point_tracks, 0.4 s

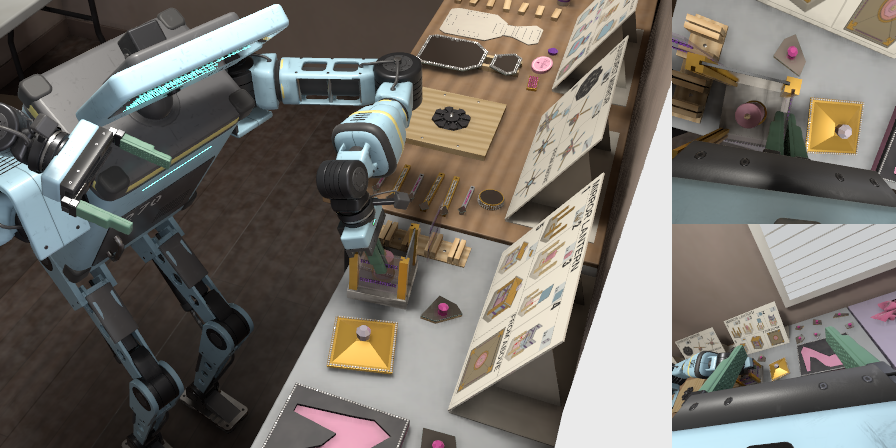R -263 -44 1103, 91 40 4, -31 76 -57, 110. L 85 78 1527, 35 75 56, -27 65 -71, 4. Base. Camera 1196, 0 -73 -68
0: (61.0, 155.2, 1.098)
1: (163.0, 156.9, 1.140)
2: (120.3, 227.1, 1.066)
10: (358.4, 216.4, 1.460)
11: (378.4, 268.6, 1.518)
12: (381.2, 259.9, 1.535)
base: (0.000, 0.000, 0.000)

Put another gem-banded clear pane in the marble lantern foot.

10: (357.9, 218.1, 1.464)
11: (378.3, 269.5, 1.523)
12: (380.7, 262.2, 1.537)
